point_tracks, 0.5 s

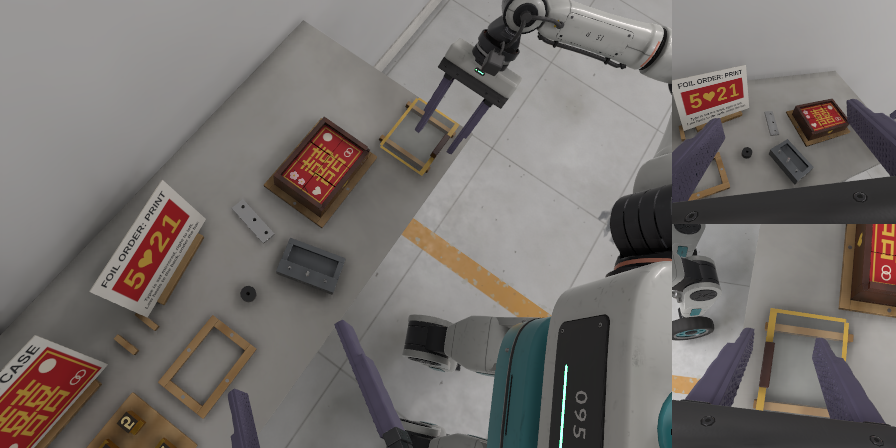R 193 -169 895, -36 62 69, -81 -58 11, 62. L -45 152 489, -33 -67 67, 82 -56 -15, 128. Camera 859, 9 -30 -95
0: (471.9, 82.2, 0.812)
1: (454.3, 146.7, 0.891)
2: (418.7, 122.6, 0.899)
10: (328.5, 489.1, 0.409)
11: (349.7, 331.6, 0.478)
12: (235.6, 404.3, 0.500)

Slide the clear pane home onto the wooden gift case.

0: (482.2, 83.2, 0.843)
1: (463.4, 147.8, 0.913)
2: (428.4, 124.6, 0.922)
10: (328.2, 489.0, 0.409)
11: (349.2, 331.6, 0.478)
12: (235.4, 404.4, 0.501)
